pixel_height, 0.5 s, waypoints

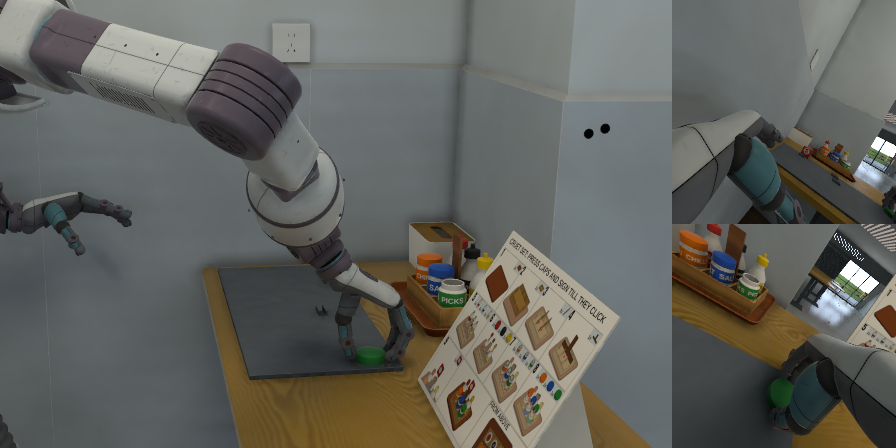R 76 643 1613, -1 100 0, 99 1 11, 45, tips 21 25 153, 33 91 154, 9 90 154. L -478 539 1981, 85 38 -37, -49 29 -82, 119, tips 21 14 152, 30 -130 154, 6 -130 154. Base. Camera 672, 1 25 97, 100 -2 0

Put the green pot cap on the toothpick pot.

R382330054499510498485t501513498i499492499m500492498 L101230134i500500500m500500500 B500500500
